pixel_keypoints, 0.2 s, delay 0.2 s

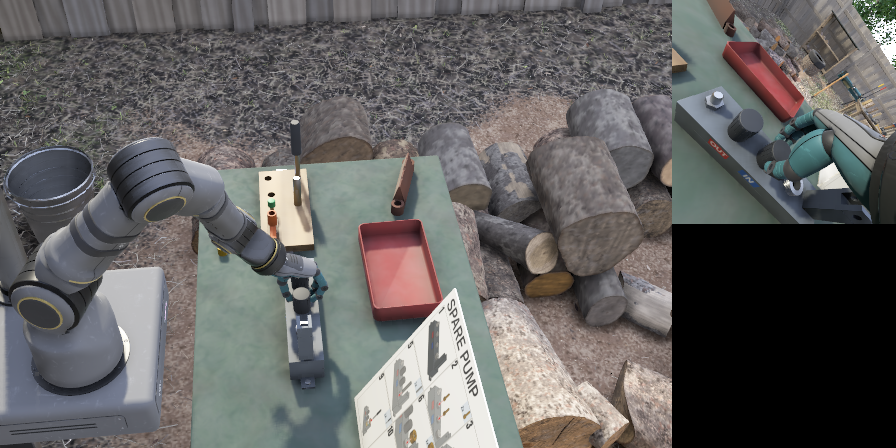R -62 127 1489, 1 73 68, 99 -11 11, 27, tips 13 19 105, 20 58 106, 5 59 106. Base. Camera 1194, -1 -73 -68

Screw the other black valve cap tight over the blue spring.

R462534500458602505473608496t501517496i499492497m500491496 B500500500
